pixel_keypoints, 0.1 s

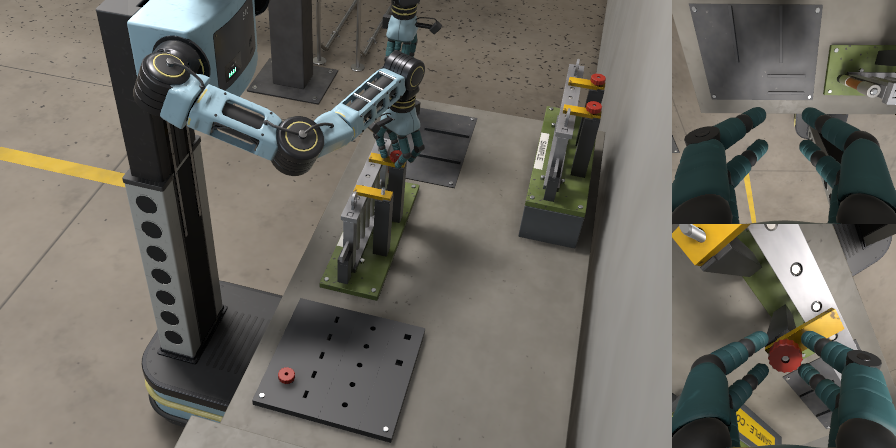R 140 -156 1826, 0 73 68, -64 -53 56, 30, tips 19 -22 131, 19 24 131, -19 22 131, -19 -24 132. L 157 -392 1976, -1 73 68, -31 65 -70, 33, tips 19 24 131, 19 -25 131, -19 -24 131, -19 24 131. Base. Camera 1319, 0 -73 -68

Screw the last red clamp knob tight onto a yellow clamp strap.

R563329499567402500554388498t500500500i500499500m500500500r500501500 L566194500560267501564253499t500500500i500500500m500500499r500499499 B500500500
